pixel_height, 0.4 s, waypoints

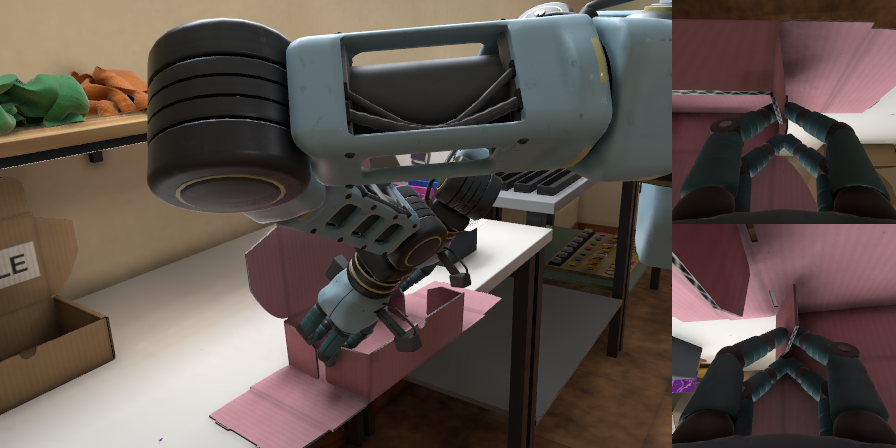R 71 362 859, -42 77 48, -76 0 -65, 0, tips 18 -2 128, 19 10 132, -19 7 130, -19 -2 129. L -34 368 668, -43 82 38, -66 0 -75, 0, tips 19 5 129, 19 -7 130, -19 -5 130, -19 5 130. Base. Camera 428, -2 30 96, 100 5 0

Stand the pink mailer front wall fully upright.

R393278066499500498505t500494500i500506499m500506499r500494500 L322353047503500504501t500478486i500534475m500532475r500468475 B500500500
